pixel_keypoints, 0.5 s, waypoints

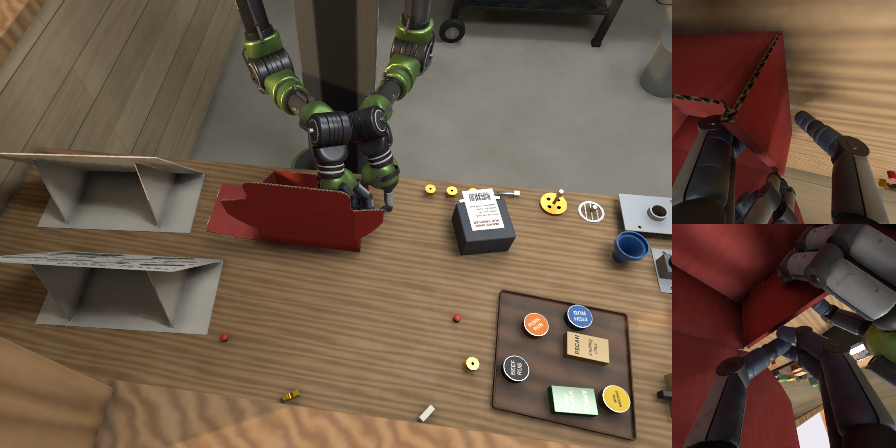R 67 -18 1122, 56 58 60, 61 -77 17, 0, tips 0 -1 141, 12 1 143, -12 2 144. L 76 -28 1198, -27 78 56, 93 36 -5, 23, tips 0 21 146, 12 -20 147, -12 -20 146. Base. Camera 1057, -4 -51 -86

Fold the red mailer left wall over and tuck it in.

R494428478511497475533458483t500457504i500539504m500538503 L544425499537490500520479500t500500500i500500500m500499501
